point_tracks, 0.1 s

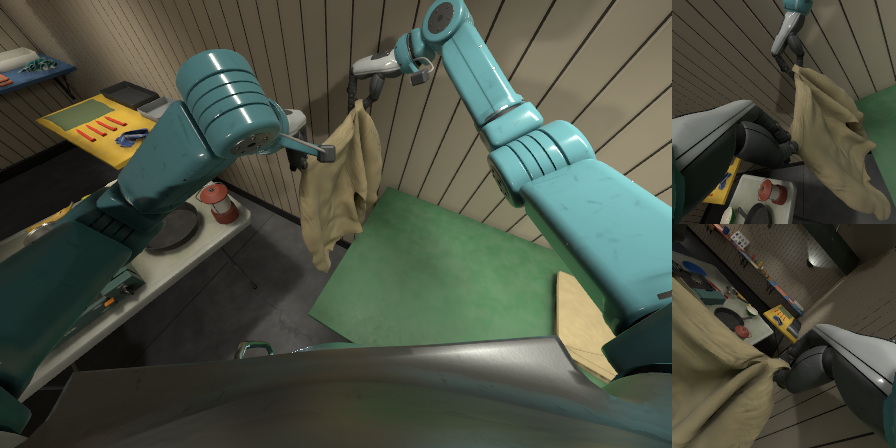R 51 -282 547, -22 48 85, -87 -49 6, 0, tips 21 41 123, 22 57 128, 4 48 124. L -70 -116 426, 2 42 91, -7 90 -42, 0, tips 24 -46 120, 22 -57 127, 5 -37 120. Base. Head -4 54. Camera 793, 0 -58 -81
0: (374.0, 51.9, 0.445)
1: (359.6, 109.5, 0.546)
2: (352.5, 105.7, 0.547)
3: (0.021, 0.041, 0.123)
4: (0.022, 0.057, 0.128)
5: (0.004, 0.048, 0.124)
10: (284.5, 105.3, 0.317)
11: (297.6, 166.4, 0.421)
12: (299.0, 158.1, 0.430)
13: (0.024, -0.046, 0.120)
14: (0.022, -0.057, 0.127)
15: (0.005, -0.037, 0.120)
base: (0.000, 0.000, 0.000)
head: (-0.067, 0.950)

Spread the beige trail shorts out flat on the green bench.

0: (372.1, 53.2, 0.449)
1: (358.2, 110.0, 0.550)
2: (351.1, 106.3, 0.552)
3: (0.019, 0.069, 0.109)
4: (0.018, 0.026, 0.113)
5: (0.005, 0.039, 0.119)
10: (282.5, 107.7, 0.321)
11: (295.8, 167.7, 0.425)
12: (297.3, 159.4, 0.434)
13: (0.019, -0.065, 0.110)
14: (0.018, -0.025, 0.113)
